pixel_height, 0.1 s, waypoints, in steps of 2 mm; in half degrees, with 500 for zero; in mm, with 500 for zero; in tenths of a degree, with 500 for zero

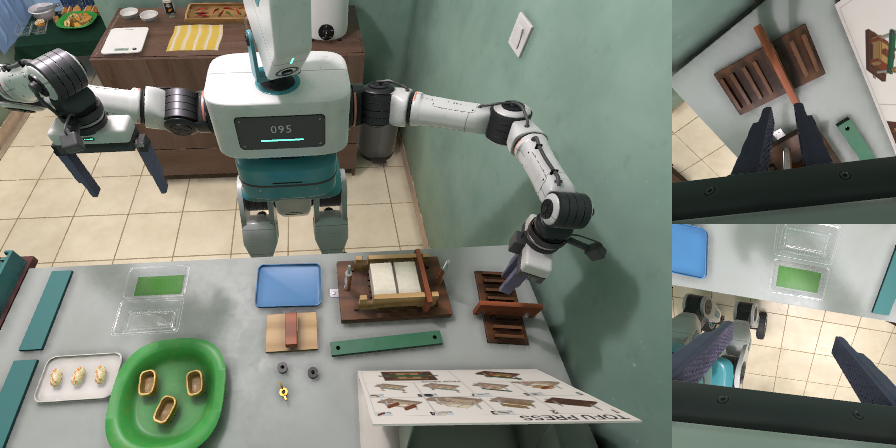R -422 601 533, 0 100 0, -100 0 -9, 128. L 402 758 405, -1 100 0, -36 0 -93, 27. Base. Camera 1712, 2 80 59, 100 -2 0

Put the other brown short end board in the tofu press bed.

R128186556 L516291462499474499500 B500500500
